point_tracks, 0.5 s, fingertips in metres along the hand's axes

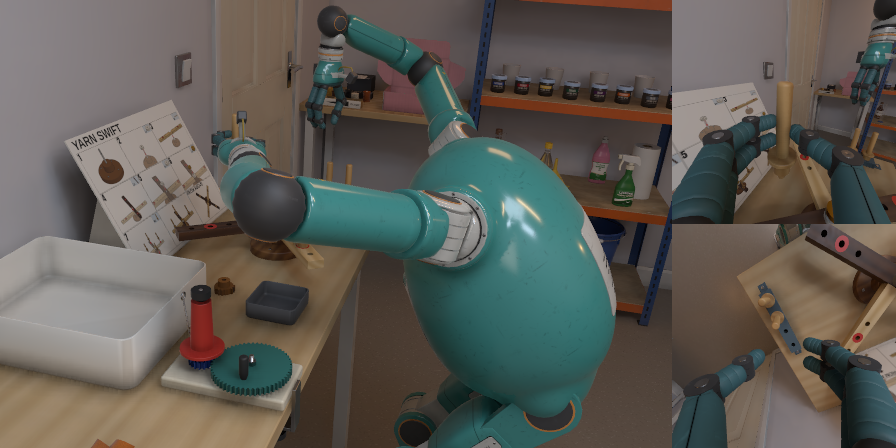R -23 -254 1617, -7 92 38, -62 26 -74, 42, tips 0 -30 145, 12 29 147, -12 29 147. L -203 -170 1339, -24 -35 91, 97 -2 25, 11, tips 0 13 146, 12 -15 146, -12 -14 146. Base. Camera 617, 6 -92 -38
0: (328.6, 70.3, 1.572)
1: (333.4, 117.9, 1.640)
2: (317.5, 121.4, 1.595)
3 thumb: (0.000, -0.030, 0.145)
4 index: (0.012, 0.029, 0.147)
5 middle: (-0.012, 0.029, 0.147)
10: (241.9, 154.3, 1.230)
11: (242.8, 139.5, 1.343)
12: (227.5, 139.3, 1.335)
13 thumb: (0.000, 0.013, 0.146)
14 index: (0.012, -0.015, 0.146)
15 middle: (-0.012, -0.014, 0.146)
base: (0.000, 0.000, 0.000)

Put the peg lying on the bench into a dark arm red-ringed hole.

0: (328.5, 70.6, 1.573)
1: (333.4, 118.2, 1.641)
2: (317.4, 121.7, 1.595)
3 thumb: (0.000, -0.029, 0.145)
10: (228.4, 160.1, 1.218)
11: (216.6, 144.4, 1.323)
12: (206.8, 144.8, 1.315)
13 thumb: (0.000, 0.002, 0.141)
14 index: (0.012, -0.005, 0.142)
15 middle: (-0.012, -0.003, 0.142)
